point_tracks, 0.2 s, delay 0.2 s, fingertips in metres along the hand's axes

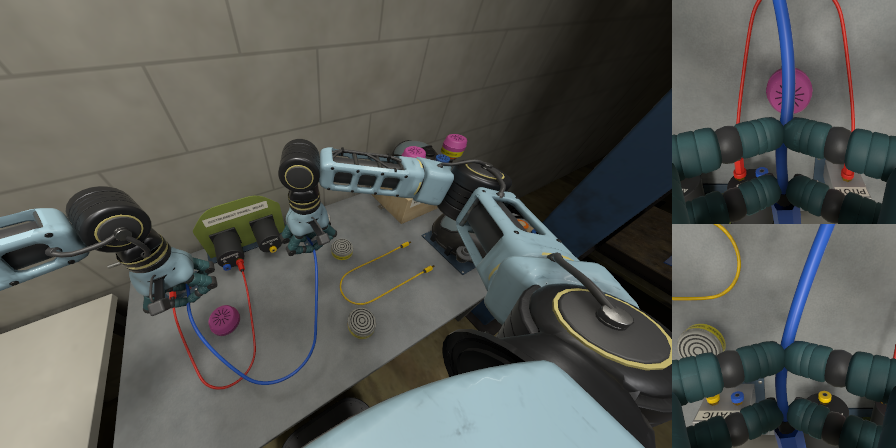R -60 54 533, 0 69 73, -88 34 -33, 0, tips 19 -6 108, 19 7 108, -19 9 109, -19 -8 109. L -289 144 448, 0 68 73, -88 34 -32, 0, tips 18 6 108, 19 -7 108, -19 -9 109, -19 9 109. Base. Camera 671, 0 -69 -73
0: (305.0, 209.0, 0.446)
1: (313.7, 244.3, 0.537)
2: (306.0, 247.4, 0.530)
3 thumb: (0.019, -0.006, 0.108)
4 index: (0.019, 0.007, 0.108)
5 middle: (-0.019, 0.009, 0.109)
6 ring: (-0.019, -0.008, 0.109)
10: (155.5, 261.6, 0.360)
11: (185.0, 297.4, 0.445)
12: (195.9, 292.9, 0.451)
13 thumb: (0.018, 0.006, 0.108)
14 index: (0.019, -0.007, 0.108)
15 middle: (-0.019, -0.009, 0.109)
16 ring: (-0.019, 0.009, 0.109)
base: (0.000, 0.000, 0.000)

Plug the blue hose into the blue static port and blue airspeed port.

0: (305.2, 208.8, 0.446)
1: (313.8, 244.1, 0.537)
2: (306.1, 247.3, 0.530)
3 thumb: (0.019, 0.003, 0.101)
4 index: (0.019, -0.006, 0.097)
5 middle: (-0.019, -0.006, 0.096)
6 ring: (-0.019, 0.007, 0.096)
10: (156.0, 261.2, 0.361)
11: (185.3, 297.1, 0.445)
12: (196.2, 292.6, 0.452)
13 thumb: (0.019, -0.003, 0.101)
14 index: (0.019, 0.006, 0.097)
15 middle: (-0.019, 0.007, 0.096)
16 ring: (-0.019, -0.006, 0.095)
base: (0.010, -0.012, 0.000)
